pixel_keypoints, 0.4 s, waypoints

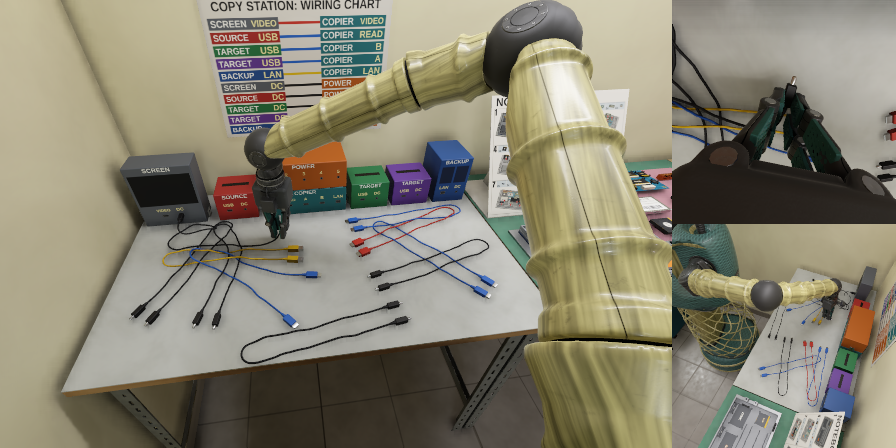R -146 8 847, 1 72 70, 99 9 -11, 11. Base. Head -18 40. Camera 1412, 0 -77 -64

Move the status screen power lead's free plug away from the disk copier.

R440454487439512479447506495 B500500500
